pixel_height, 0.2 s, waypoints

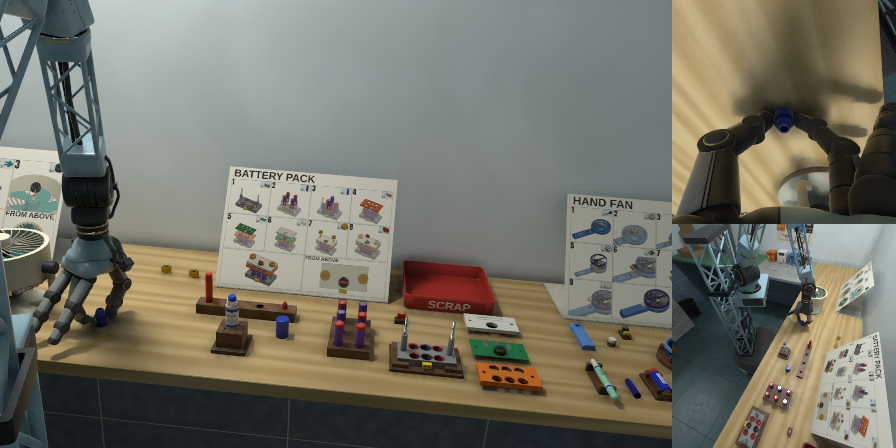R -454 627 1064, 0 100 1, -53 0 -85, 25, tips 0 -25 176, 30 122 159, 0 23 178, -30 125 157. Camera 654, 2 35 94, 100 -6 0

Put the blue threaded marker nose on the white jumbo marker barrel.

R099309035500500500482t500510497i500495504m500485495r500493506
